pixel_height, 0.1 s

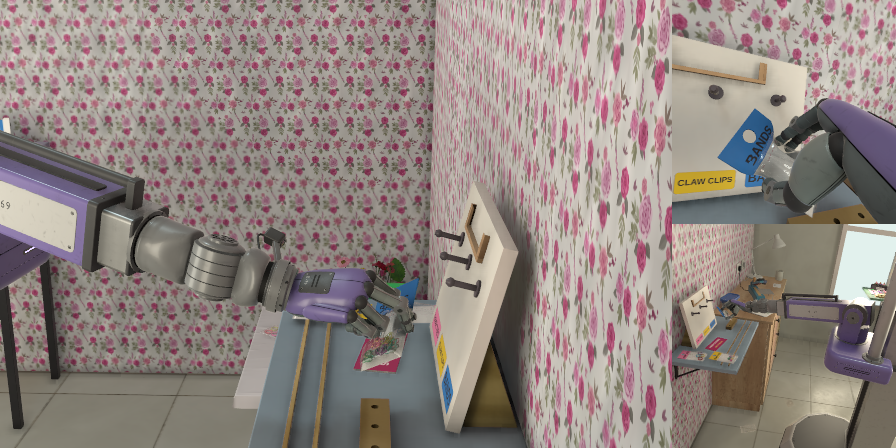R 68 441 1043, 68 70 23, 69 -51 -52, 41, tips 15 16 122, 24 71 123, 6 73 123, -9 31 76, -18 32 69. Base. Camera 552, 0 28 96, 100 0 0

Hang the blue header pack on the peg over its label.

R393320117513515494497t500502500i500499500m500499499r500500499l501501500 B500500500
